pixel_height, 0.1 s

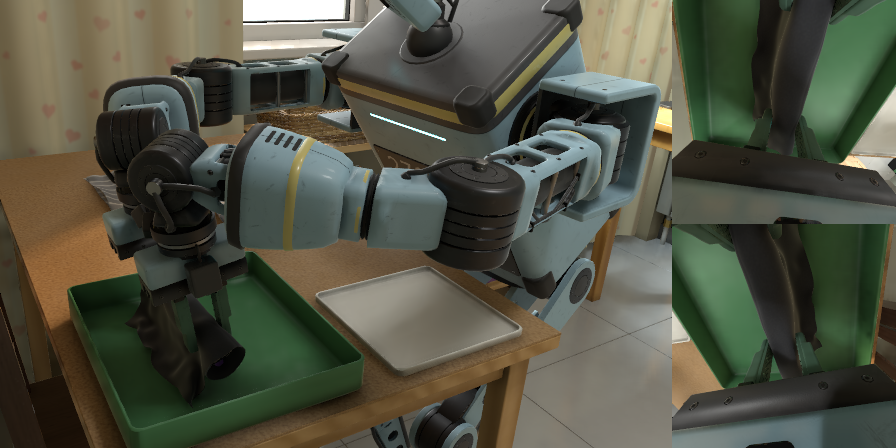R -195 437 771, 14 99 6, -84 15 -52, 33. L -130 437 670, 13 99 7, 84 -15 52, 31. Base. Camera 506, 2 40 92, 100 -5 0

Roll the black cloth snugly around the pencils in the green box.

R170287070500501500497 L206332069500501500496 B500500500
